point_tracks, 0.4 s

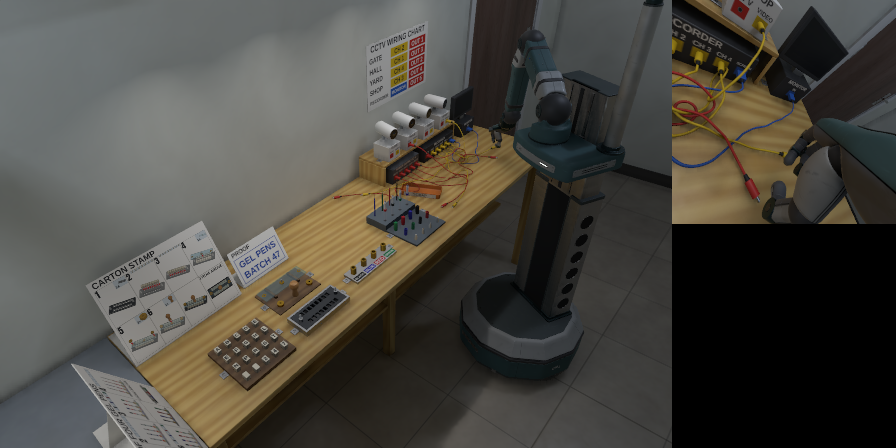R 780 -386 2416, 9 80 60, -5 -60 80, 14, tips 17 27 106, 17 67 108, 6 44 74. Base. Camera 1243, -6 -80 -59
0: (496.9, 121.8, 2.344)
1: (495.3, 145.9, 2.402)
2: (493.2, 142.7, 2.429)
3: (0.017, 0.027, 0.106)
4: (0.017, 0.067, 0.108)
5: (0.006, 0.044, 0.074)
base: (0.000, 0.000, 0.000)

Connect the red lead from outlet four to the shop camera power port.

0: (495.2, 128.0, 2.367)
1: (493.7, 151.8, 2.425)
2: (491.5, 148.5, 2.452)
3: (0.017, 0.026, 0.107)
